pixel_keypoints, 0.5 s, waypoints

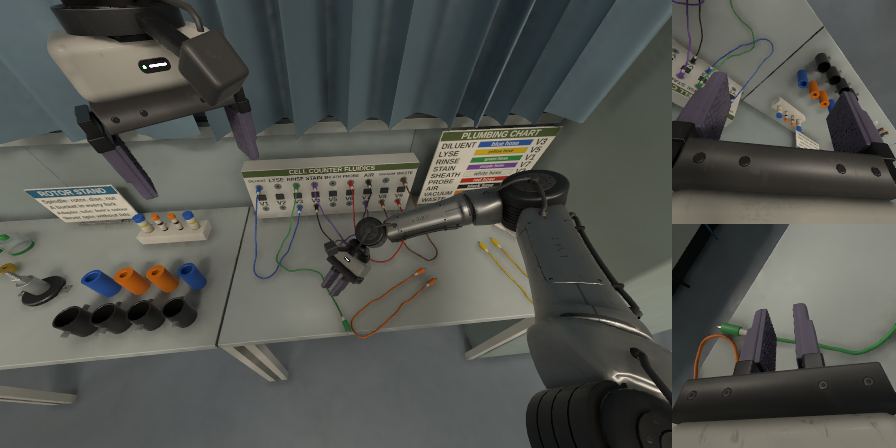R -11 163 575, -59 81 6, -69 -54 49, 20. L -144 -67 234, 0 67 74, -76 48 -44, 94. Base. Camera 605, 0 -67 -74

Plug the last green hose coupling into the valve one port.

R513532513504604495489594481 B500500500
